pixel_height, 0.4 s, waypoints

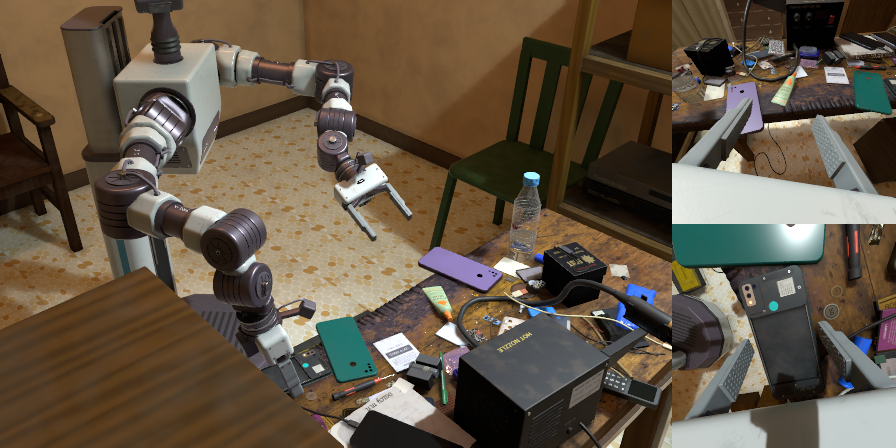R -113 862 876, 21 97 12, 49 0 -87, 87. L 95 773 1213, 53 40 -75, -85 26 -46, 80. Camera 874, -1 53 85, 100 3 0

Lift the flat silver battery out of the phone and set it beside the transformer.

R283373010500500500477 L390225100
